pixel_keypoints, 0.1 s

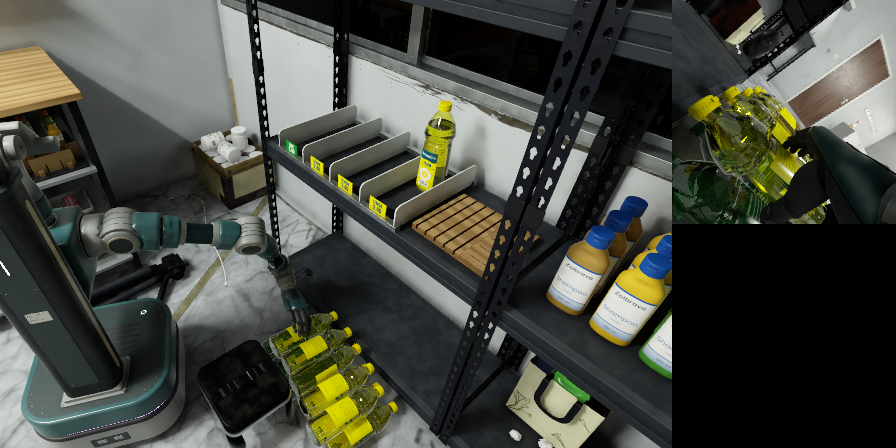R -129 369 1489, 0 99 15, 54 13 -83, 86, tips 15 -4 125, 21 96 126, 4 97 125, -13 98 122, -28 97 106. Base. Camera 1360, 1 -77 -64

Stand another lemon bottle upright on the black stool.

R463610501458651499470665505t500509500i500496500m500498500r500495500l500496502 B500500500
